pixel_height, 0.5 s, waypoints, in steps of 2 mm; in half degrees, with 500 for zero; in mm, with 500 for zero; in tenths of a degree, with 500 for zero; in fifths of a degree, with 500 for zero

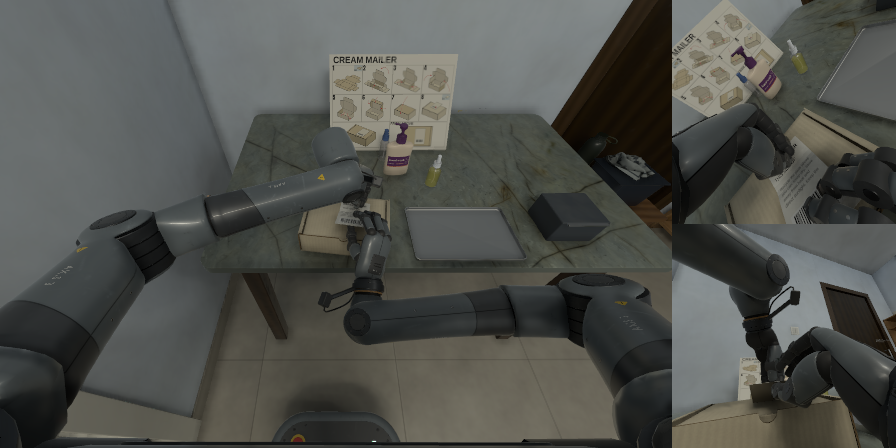R 46 475 405, -27 19 94, 51 -80 31, 19, tips 17 28 124, 25 64 125, 6 64 124, -14 64 121. L 60 498 493, 0 100 -9, -45 -8 -89, 0, tips 14 -39 122, 24 -47 123, 6 -49 123, -13 -51 121. Base. Head 0 50. Camera 1332, 0 76 65, 100 0 0

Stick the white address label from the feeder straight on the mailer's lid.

R355223428500500500496t501504499i500500500m500500500r500500500 L356207408497500501500t501493498i500498501m500497502r500499500 B500500500 E500499
